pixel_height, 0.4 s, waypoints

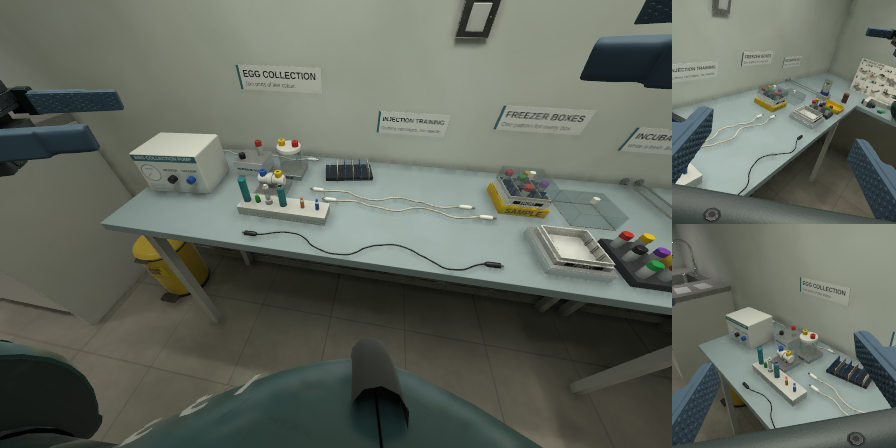R 202 15 201, -65 11 75, 73 -19 66, 105. L -241 86 245, 91 8 40, 41 -1 -91, 106. Base. Camera 483, 0 69 72, 100 0 0

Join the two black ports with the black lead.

R595096411475494463476 L163065421517516536475
